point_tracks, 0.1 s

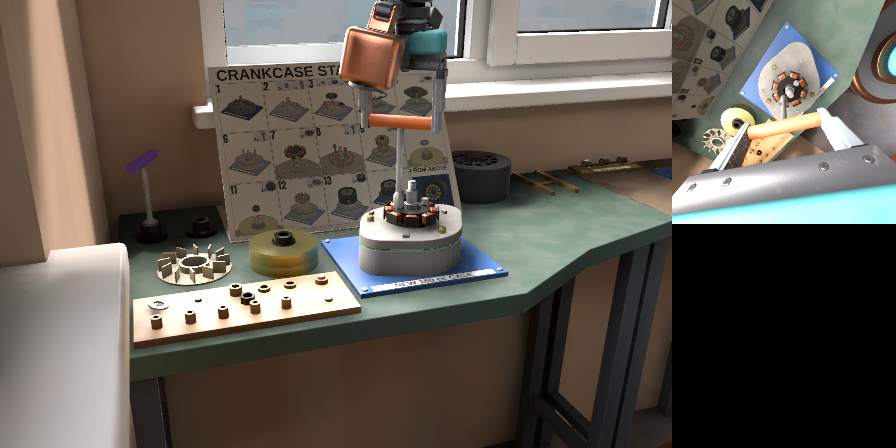R 91 -144 865, 1 93 36, 94 11 -33, 89. Base. Camera 396, -1 -93 -36
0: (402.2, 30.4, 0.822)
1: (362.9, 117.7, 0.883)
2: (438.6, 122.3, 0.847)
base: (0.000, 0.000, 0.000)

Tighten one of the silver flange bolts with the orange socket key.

0: (403.2, 30.6, 0.823)
1: (377.0, 114.6, 0.903)
2: (425.3, 126.0, 0.829)
